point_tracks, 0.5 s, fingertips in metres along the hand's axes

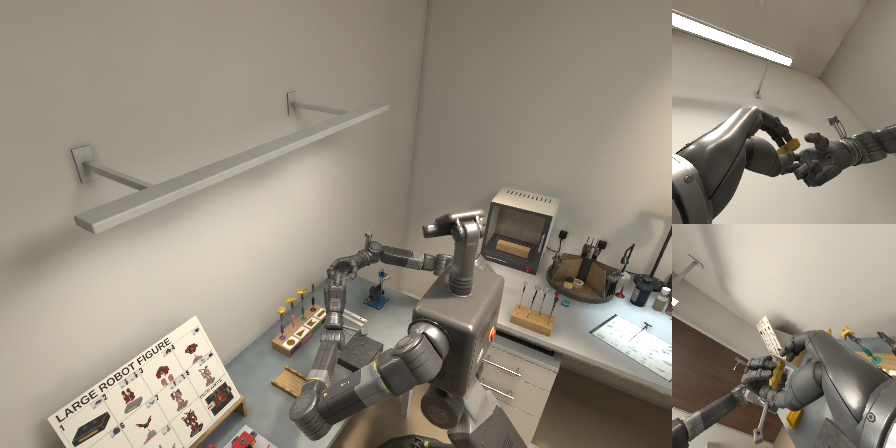R 24 191 1515, -12 48 -87, -99 -4 11, 57, tips 15 11 124, 24 83 125, 6 82 125, -10 40 66, -21 39 60. L 20 204 1494, 8 -48 87, 0 87 48, 12, tips 16 -34 124, 23 -61 125, 6 -61 125, -10 -43 56, -22 -42 51. Base. Camera 1961, 0 -87 -48
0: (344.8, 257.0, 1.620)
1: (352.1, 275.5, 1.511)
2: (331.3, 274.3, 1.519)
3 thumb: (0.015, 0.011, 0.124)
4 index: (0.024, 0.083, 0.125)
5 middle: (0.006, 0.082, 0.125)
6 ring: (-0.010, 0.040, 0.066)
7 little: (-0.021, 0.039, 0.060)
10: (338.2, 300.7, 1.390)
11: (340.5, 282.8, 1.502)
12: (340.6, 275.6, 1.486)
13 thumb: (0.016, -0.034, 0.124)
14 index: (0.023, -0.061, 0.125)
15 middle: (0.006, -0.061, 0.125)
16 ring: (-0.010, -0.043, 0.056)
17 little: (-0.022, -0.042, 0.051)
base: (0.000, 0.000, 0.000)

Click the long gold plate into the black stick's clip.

0: (344.3, 258.7, 1.609)
1: (351.7, 277.5, 1.500)
2: (330.7, 276.3, 1.508)
3 thumb: (0.015, 0.010, 0.124)
5 middle: (0.006, 0.083, 0.125)
7 little: (-0.020, 0.039, 0.060)
10: (338.1, 300.7, 1.390)
11: (340.5, 281.5, 1.499)
12: (340.5, 277.0, 1.490)
13 thumb: (0.017, -0.041, 0.122)
14 index: (0.023, -0.058, 0.124)
15 middle: (0.006, -0.058, 0.124)
